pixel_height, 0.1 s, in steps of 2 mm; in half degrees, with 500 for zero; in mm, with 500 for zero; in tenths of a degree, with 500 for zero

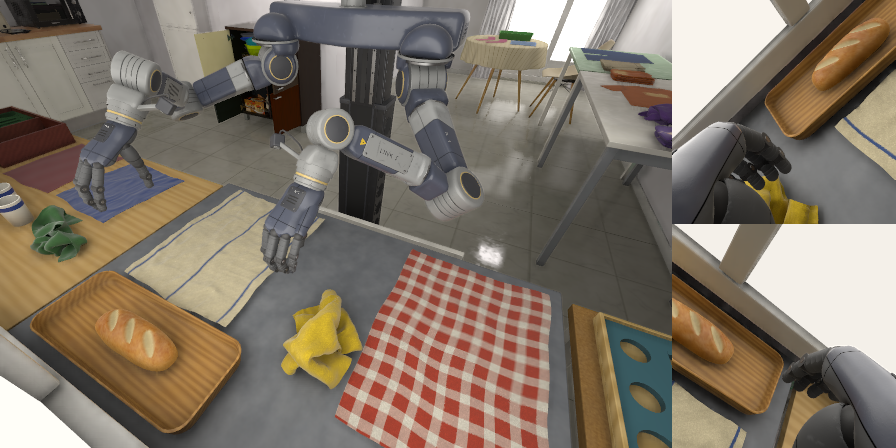R -433 358 528, -3 100 -6, -46 -7 -89, 90, tips 15 -5 124, 21 100 125, 4 99 125, -12 100 122, -28 100 105. L -86 413 414, 0 100 0, 58 0 82, 52, tips 15 -15 125, 21 -81 126, 4 -82 125, -12 -80 122, -27 -82 109. Base. Camera 1364, 1 64 77, 100 -1 0

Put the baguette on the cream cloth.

R124213492497500501499t500500500i500499500m500500500r500500500 L287251476500500500495t500498500i500504500m500504500r500503500l500503500 B500500500
